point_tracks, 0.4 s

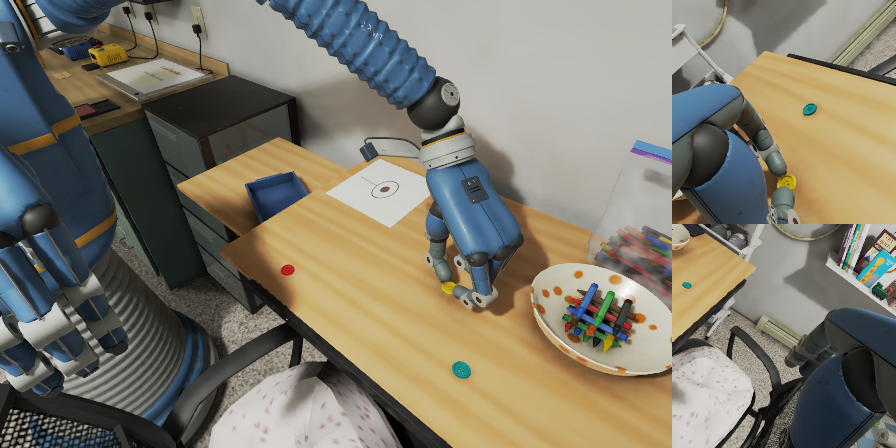R -298 78 409, 4 76 65, 72 43 -54, 154, tips 26 -17 196, 37 167 199, 7 168 200, -22 168 194. L 207 111 645, 5 78 63, -45 -55 71, 5, tips 29 -52 176, 33 -96 178, 11 -69 106, -18 -66 94. Camera 1371, -4 -76 -65
0: (0.3, 207.9, 0.331)
1: (45.0, 255.5, 0.456)
2: (96.9, 339.0, 0.362)
3: (0.026, -0.017, 0.196)
4: (0.037, 0.167, 0.199)
5: (0.007, 0.168, 0.200)
6: (-0.022, 0.168, 0.194)
10: (464.3, 234.5, 0.570)
11: (447.8, 281.3, 0.654)
12: (457.3, 290.7, 0.637)
13: (0.029, -0.052, 0.176)
14: (0.033, -0.096, 0.178)
15: (0.011, -0.069, 0.106)
16: (-0.018, -0.066, 0.094)

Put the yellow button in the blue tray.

0: (0.5, 208.1, 0.331)
1: (45.3, 255.6, 0.456)
2: (97.2, 339.0, 0.362)
10: (464.7, 233.8, 0.569)
11: (448.1, 280.9, 0.653)
12: (457.2, 289.9, 0.636)
13: (0.030, -0.053, 0.176)
14: (0.032, -0.094, 0.177)
15: (0.011, -0.071, 0.108)
16: (-0.018, -0.067, 0.095)
